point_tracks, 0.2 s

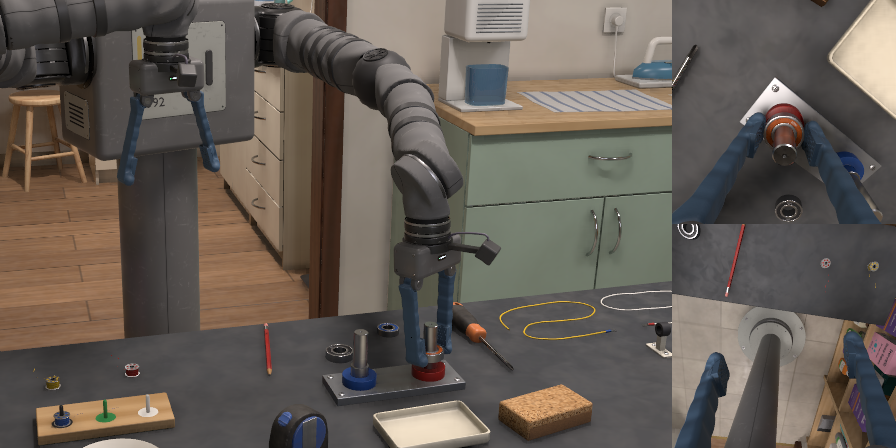R -245 -80 1475, -3 95 32, -81 17 -56, 124. L 132 176 1419, 4 96 27, -67 22 -71, 41. Camera 668, 3 -95 -32
0: (166.3, 87.8, 1.437)
1: (211.7, 162.0, 1.516)
2: (123.3, 175.4, 1.435)
10: (426.9, 266.7, 1.387)
11: (414.7, 354.0, 1.398)
12: (440.8, 340.8, 1.440)

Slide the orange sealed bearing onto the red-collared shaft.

10: (427.0, 266.7, 1.387)
11: (410.5, 356.2, 1.391)
12: (444.7, 338.8, 1.447)
